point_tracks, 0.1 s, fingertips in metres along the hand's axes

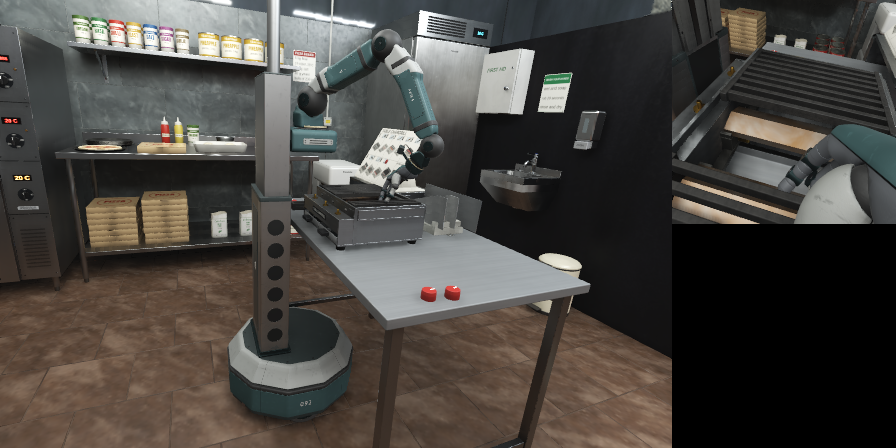R 167 -85 1250, -48 88 -5, -25 -8 96, 25, tips 15 20 124, 15 76 125, 7 44 67. Base. Camera 1205, 6 -96 -29
0: (399.4, 168.5, 1.257)
1: (385.6, 198.6, 1.228)
2: (380.7, 198.5, 1.272)
3 thumb: (0.015, 0.020, 0.124)
4 index: (0.015, 0.076, 0.125)
5 middle: (0.007, 0.044, 0.067)
base: (0.000, 0.000, 0.000)

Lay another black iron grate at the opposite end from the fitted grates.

0: (399.9, 168.5, 1.252)
1: (386.4, 198.7, 1.222)
2: (381.4, 198.8, 1.267)
3 thumb: (0.015, 0.017, 0.124)
4 index: (0.016, 0.076, 0.125)
5 middle: (0.006, 0.043, 0.075)
